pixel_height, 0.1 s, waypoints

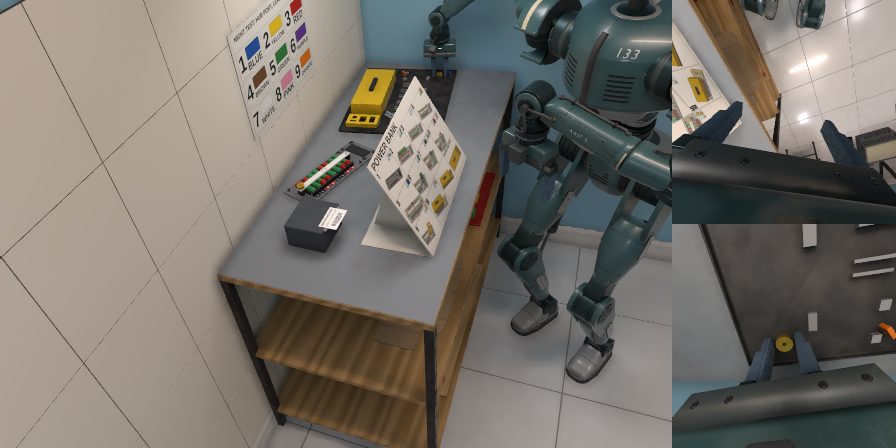R 250 1025 1860, 0 100 0, -98 0 19, 30. L 315 821 963, 0 100 0, 55 0 -83, 110. Base. Camera 1044, -9 68 73, 99 13 0

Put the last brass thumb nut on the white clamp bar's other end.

R439072020500500500484 B500500500
